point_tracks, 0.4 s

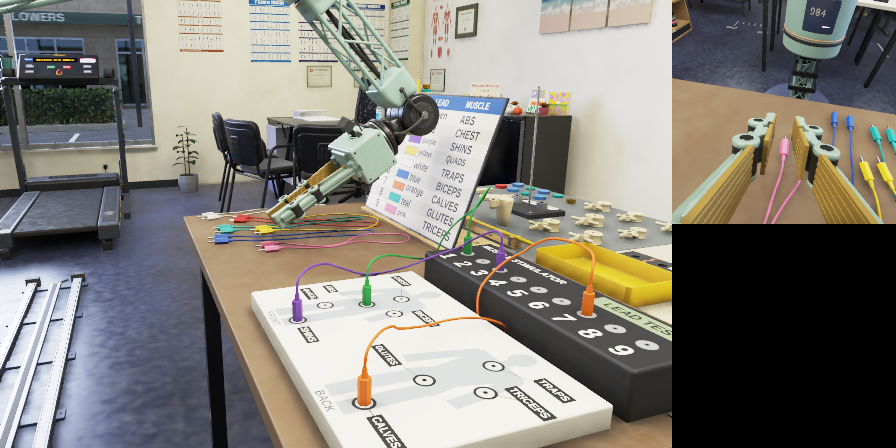R -104 -20 1106, -78 61 -17, -38 -23 90, 24. Base. Camera 1117, 0 -97 -25
0: (329.5, 176.7, 1.127)
1: (285.4, 215.3, 1.086)
2: (278.9, 210.5, 1.125)
base: (0.000, 0.000, 0.000)

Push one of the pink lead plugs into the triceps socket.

0: (327.1, 183.2, 1.134)
1: (282.1, 220.5, 1.094)
2: (275.9, 215.4, 1.133)
